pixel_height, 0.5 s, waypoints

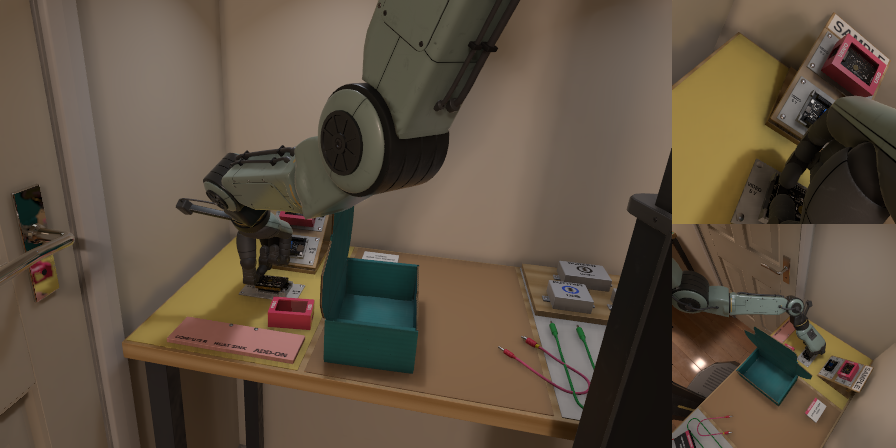R -128 449 834, 0 100 0, 31 0 95, 2, tips 22 40 129, 24 68 131, 8 52 77, -13 50 69. Base. Camera 472, 1 37 93, 100 -4 0

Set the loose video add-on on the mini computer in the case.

R261273031500500499498t500507497i501493496m500501499r500501498 B500500500
